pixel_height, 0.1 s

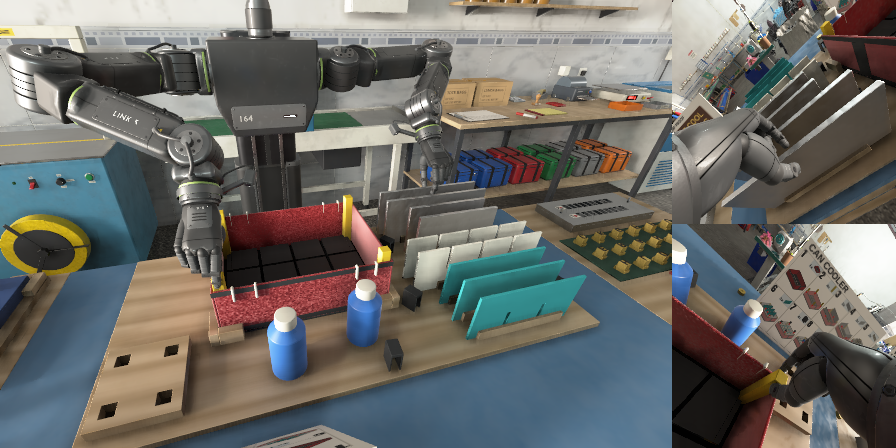R -183 347 399, 0 100 -7, 23 -7 -97, 6, tips 13 26 104, 13 51 105, 6 38 52, -8 36 47, -17 33 45. L 239 352 751, 1 100 -4, -31 4 95, 13, tips 13 -21 104, 13 -58 105, 5 -37 62, -8 -34 55, -18 -32 50. Base. Camera 482, 1 52 85, 100 -1 0

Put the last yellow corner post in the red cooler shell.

R216276135500500500494t501510497i502490497m500500500r500499500l500499501 L428186130500500500498t500497500i500502500m500500500r500500500l500500500 B500500500
